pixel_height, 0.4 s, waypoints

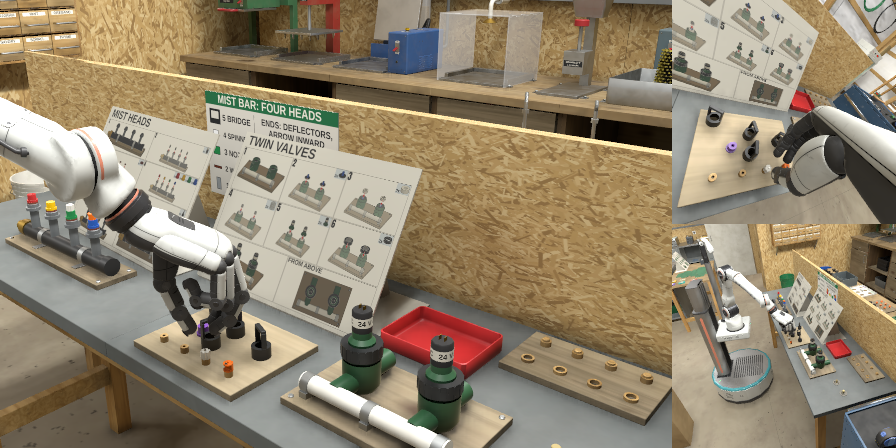R -198 494 923, 2 100 0, 97 -2 25, 15, tips 21 48 177, 34 85 178, 9 85 178, -14 57 94, -30 55 85. Base. Camera 581, 0 35 94, 100 0 0

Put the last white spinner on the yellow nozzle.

R202346041500500500499t500500500i500500500m500500500r500500500l500500500 B500500500
